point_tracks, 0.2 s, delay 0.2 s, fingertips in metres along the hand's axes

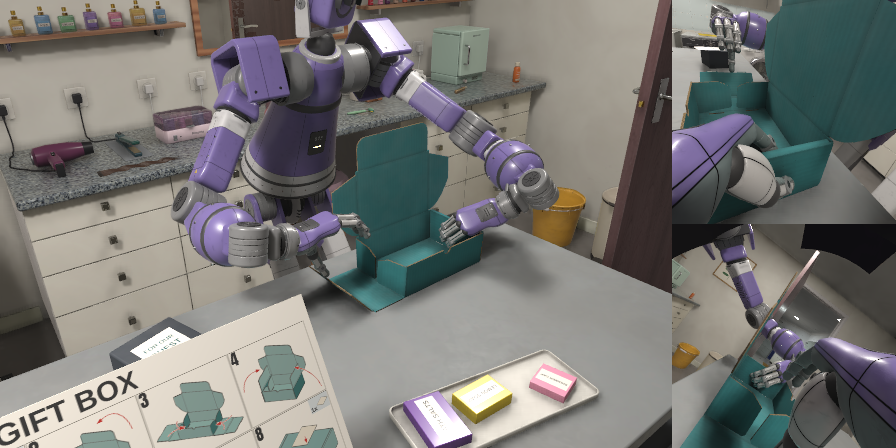R 12 51 1079, 54 53 65, 62 -78 11, 92, tips 14 -9 123, 21 98 125, 4 98 125, -13 98 122. L 276 18 1288, -32 44 84, 88 -20 44, 3, tips 17 -49 122, 19 -68 125, 4 -67 124, -13 -65 121. Base. Camera 1467, -3 -90 -44
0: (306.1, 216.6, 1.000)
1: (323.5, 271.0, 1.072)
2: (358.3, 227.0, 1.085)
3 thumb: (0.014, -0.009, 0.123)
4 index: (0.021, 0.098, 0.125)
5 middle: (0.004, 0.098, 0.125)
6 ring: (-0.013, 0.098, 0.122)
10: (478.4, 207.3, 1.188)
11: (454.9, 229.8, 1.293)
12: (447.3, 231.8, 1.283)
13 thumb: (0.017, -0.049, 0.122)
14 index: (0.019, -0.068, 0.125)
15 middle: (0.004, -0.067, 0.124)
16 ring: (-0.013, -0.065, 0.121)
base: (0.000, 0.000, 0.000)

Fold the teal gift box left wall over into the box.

0: (290.2, 229.2, 0.987)
1: (314.0, 278.2, 1.063)
2: (343.1, 238.0, 1.070)
3 thumb: (0.016, 0.005, 0.126)
4 index: (0.021, 0.097, 0.126)
5 middle: (0.004, 0.097, 0.125)
10: (478.7, 212.4, 1.190)
11: (453.9, 232.3, 1.298)
12: (447.3, 234.2, 1.289)
13 thumb: (0.021, -0.081, 0.100)
14 index: (0.020, -0.046, 0.117)
15 middle: (0.005, -0.059, 0.122)
16 ring: (-0.012, -0.061, 0.120)
